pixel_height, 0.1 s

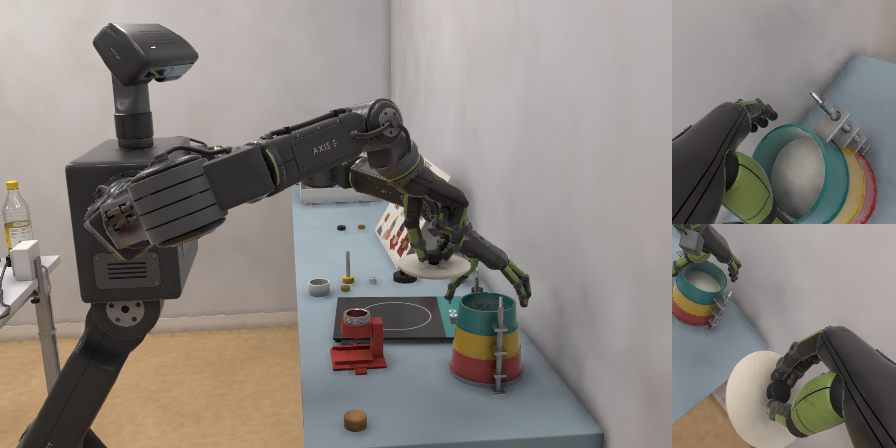R 135 318 1022, 1 100 -1, 91 -1 42, 17, tips 15 30 124, 24 62 125, 6 63 125, -10 43 56, -22 42 50. L 276 511 1308, 0 100 2, -96 -1 27, 96, tips 15 24 116, 21 -118 117, 4 -118 118, -12 -119 114, -28 -115 94. Base. Camera 664, -1 26 97, 100 3 0

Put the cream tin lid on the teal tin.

R441247337500498500485t501519494i499492497m500489495r500500500l501499501 L483277198500500500500t500500500i500499499m500499500r500500500l500500500 B500500500
